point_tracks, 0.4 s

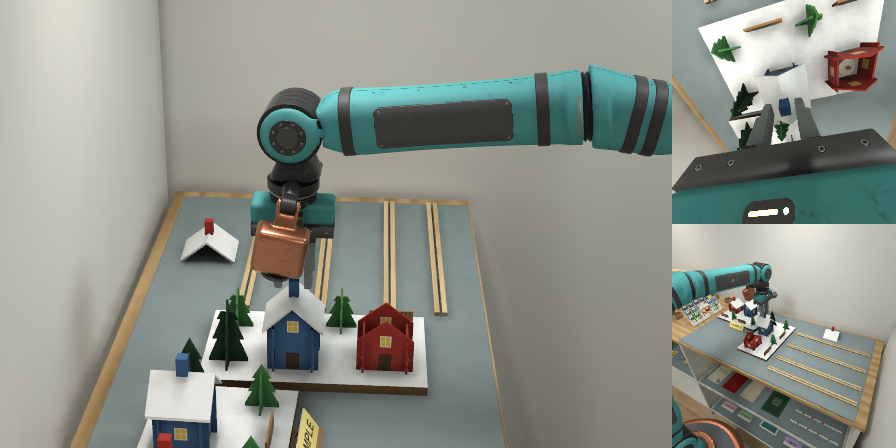R -59 75 1541, -2 90 43, 100 3 -3, 30. Base. Camera 893, 2 -90 -44
0: (292.4, 197.7, 1.489)
1: (274.3, 276.3, 1.541)
2: (310.4, 277.5, 1.540)
base: (0.000, 0.000, 0.000)

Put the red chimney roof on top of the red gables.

0: (276.1, 154.1, 1.524)
1: (258.7, 232.2, 1.576)
2: (294.0, 233.5, 1.575)
